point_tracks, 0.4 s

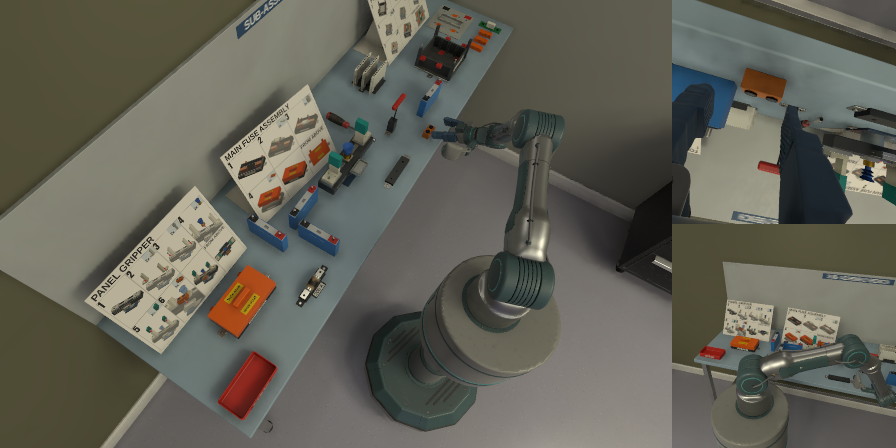R 393 -354 1662, -74 -18 65, -55 72 -42, 74. Base. Camera 1334, 6 -47 -88
0: (463.0, 134.5, 1.584)
1: (439.9, 125.9, 1.682)
2: (429.2, 140.8, 1.642)
base: (0.000, 0.000, 0.000)

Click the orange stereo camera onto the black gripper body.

0: (451.3, 133.6, 1.616)
1: (429.5, 125.0, 1.714)
2: (418.6, 139.6, 1.675)
